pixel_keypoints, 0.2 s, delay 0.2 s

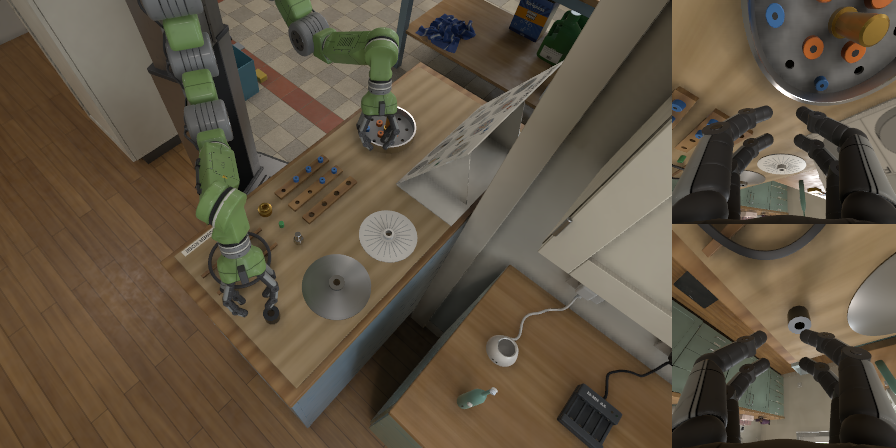R -176 168 884, 12 80 59, 95 -26 17, 36, tips 18 -26 146, 18 26 147, -18 26 147, -18 -26 147. L 115 -229 1144, 2 76 65, 100 -7 6, 25, tips 19 21 146, 18 -21 146, -18 -20 146, -18 20 146. Base. Camera 1835, 2 -49 -87

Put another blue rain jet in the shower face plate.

R404553500407619501430609499t500500500i500500500m500500500r500500500 L502337475512395479499398477t500500500m500500500r500500500 B500500500
